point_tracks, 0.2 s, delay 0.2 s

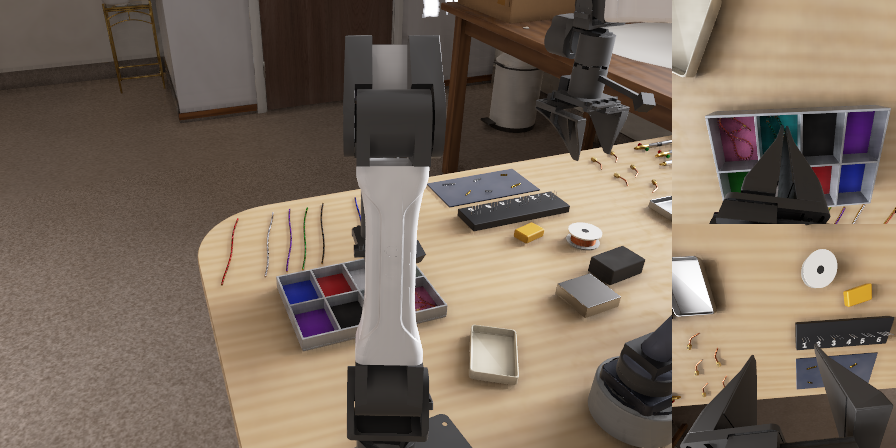R 456 -130 1051, -2 88 48, -89 20 -40, 75. L 69 114 838, 1 94 34, -100 4 -8, 2. Camera 564, -1 -85 -52
0: (607.9, 82.7, 0.994)
1: (610.5, 145.8, 1.070)
2: (572.0, 153.7, 1.032)
10: (385.2, 224.3, 0.796)
11: (376.0, 304.3, 0.837)
12: (391.7, 303.5, 0.839)

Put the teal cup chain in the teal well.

0: (607.8, 82.7, 0.994)
1: (610.4, 145.8, 1.070)
2: (572.0, 153.7, 1.032)
10: (385.5, 226.6, 0.798)
11: (371.1, 306.9, 0.837)
12: (397.3, 305.4, 0.840)
